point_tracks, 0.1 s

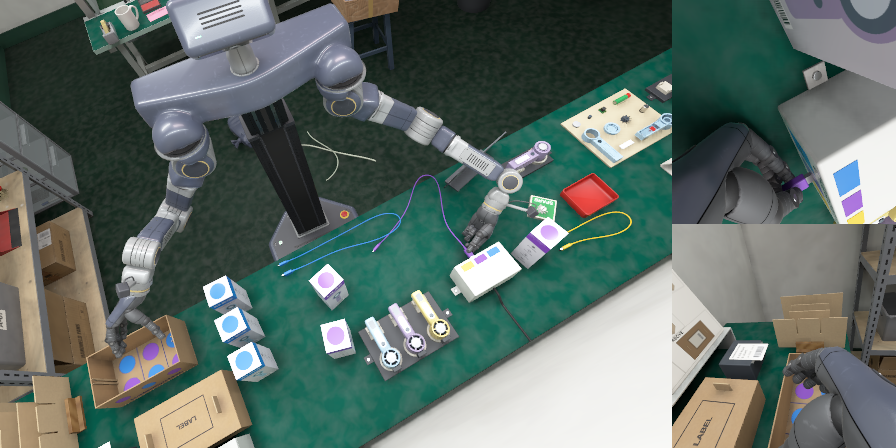R -491 298 886, 34 88 32, -92 38 -6, 93, tips 15 -7 124, 21 101 125, 3 100 125, -13 101 122, -27 98 106. L 412 80 1102, -67 73 -15, -28 -44 -85, 0, tips 19 -37 124, 18 -55 126, 4 -40 110, -10 -42 56, -22 -41 51. Base. Camera 1111, -12 -43 -90
0: (112.5, 303.3, 0.848)
1: (160.0, 333.4, 0.890)
2: (116.9, 351.2, 0.883)
3: (0.015, -0.007, 0.124)
4: (0.021, 0.101, 0.125)
5: (0.003, 0.100, 0.125)
6: (-0.013, 0.101, 0.122)
7: (-0.027, 0.098, 0.106)
10: (491.0, 220.9, 1.121)
11: (467.9, 247.7, 1.093)
12: (467.7, 250.1, 1.111)
13: (0.019, -0.037, 0.124)
14: (0.018, -0.055, 0.126)
15: (0.004, -0.040, 0.110)
16: (-0.010, -0.042, 0.056)
17: (-0.022, -0.041, 0.051)
base: (0.000, 0.000, 0.000)

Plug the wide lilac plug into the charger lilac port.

0: (112.5, 303.4, 0.848)
1: (160.1, 333.4, 0.890)
2: (116.9, 351.3, 0.883)
5: (0.004, 0.101, 0.125)
7: (-0.028, 0.101, 0.104)
10: (491.8, 221.7, 1.119)
11: (468.6, 248.6, 1.092)
12: (468.4, 251.0, 1.109)
13: (0.021, -0.054, 0.117)
14: (0.019, -0.040, 0.119)
15: (0.005, -0.041, 0.112)
16: (-0.010, -0.043, 0.056)
17: (-0.021, -0.041, 0.051)
